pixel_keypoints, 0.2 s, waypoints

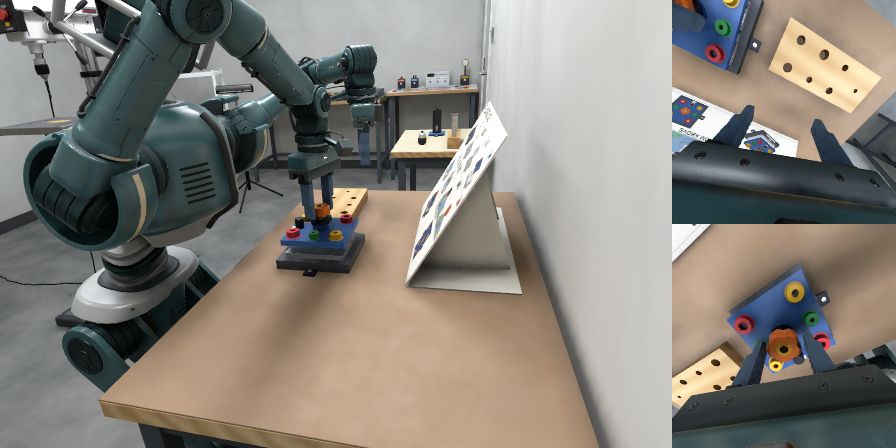R -34 -32 874, 7 93 37, -55 34 -76, 52. L 66 -160 1004, 8 93 37, 0 -37 93, 80. Base. Camera 395, -7 -93 -37

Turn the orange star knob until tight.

R477388500485466506480485493 L524318500 B500500500
